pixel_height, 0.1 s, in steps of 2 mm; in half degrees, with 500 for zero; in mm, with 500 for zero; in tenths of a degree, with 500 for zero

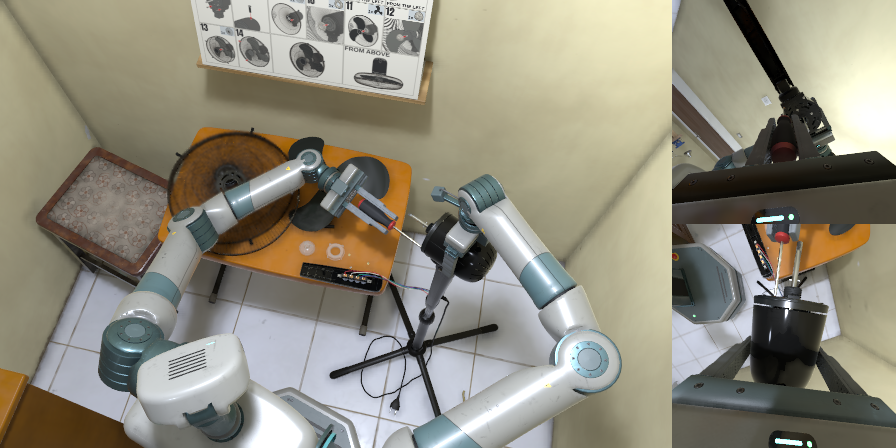R 250 1276 543, 3 100 -1, 66 -1 75, 108. L 86 1335 649, 74 -6 -67, 60 -38 70, 30. Base. Camera 2259, -3 90 44, 100 3 0

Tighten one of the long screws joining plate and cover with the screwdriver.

R463252492500501500490 L389223462556495449471 B500500500
